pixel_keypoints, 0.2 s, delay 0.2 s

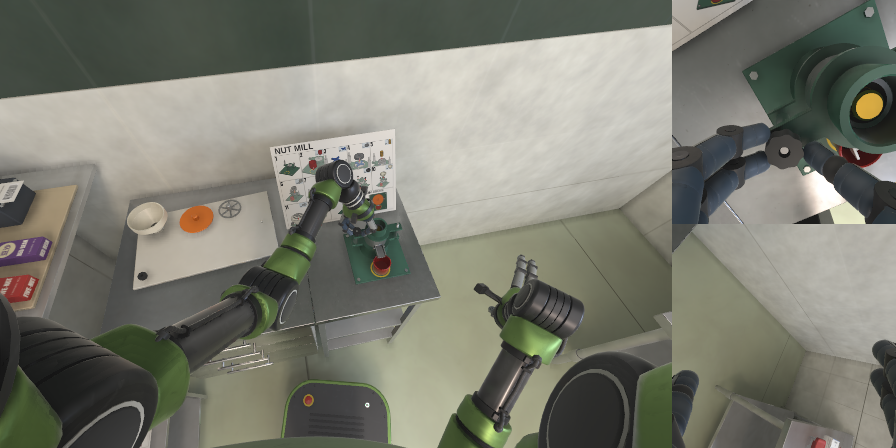R 414 151 702, 42 -21 88, 33 -87 -37, 126, tips 0 -75 146, 12 74 147, -12 74 147. L 65 21 922, 2 55 84, 93 30 -21, 24, tips 0 23 144, 12 -19 146, -12 -17 145. Base. Camera 918, 0 -55 -84

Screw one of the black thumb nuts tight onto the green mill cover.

R676628499t500500500i500500500m500500500 L521476497526502513513516484t500501501i500500501m500498501
